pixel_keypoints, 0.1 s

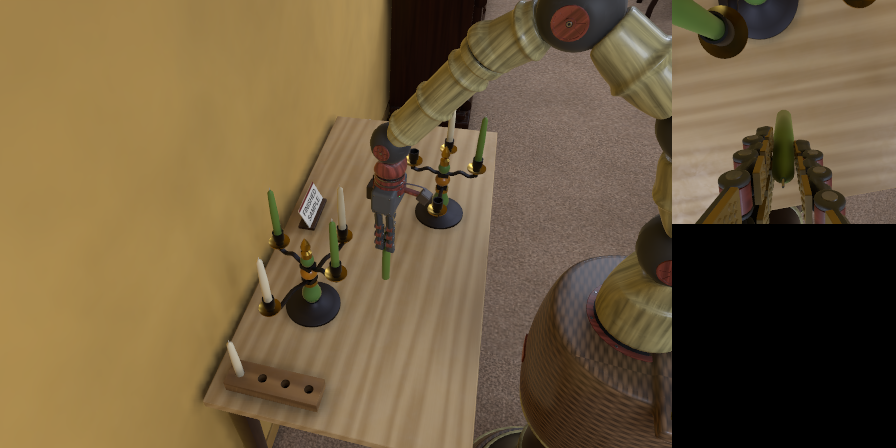R 121 38 1205, 4 71 70, 41 -65 64, 16. Base. Camera 1177, -5 -71 -70

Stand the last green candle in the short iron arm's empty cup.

R563438522559501523564489519 B500500500
